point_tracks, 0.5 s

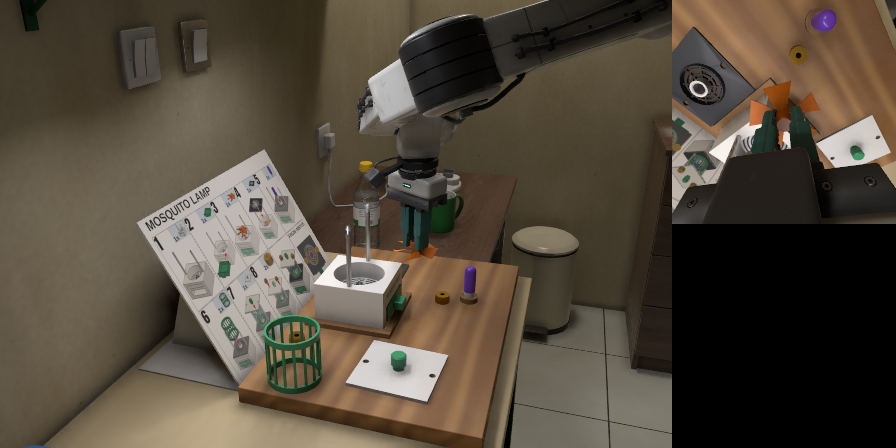R 140 29 1112, 2 93 37, 66 27 -70, 16. Base. Camera 1359, -3 -93 -37
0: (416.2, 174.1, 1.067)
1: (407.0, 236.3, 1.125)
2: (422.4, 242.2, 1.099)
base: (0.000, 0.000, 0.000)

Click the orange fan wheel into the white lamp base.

0: (363.5, 179.3, 1.047)
1: (356.4, 244.4, 1.097)
2: (372.1, 246.6, 1.086)
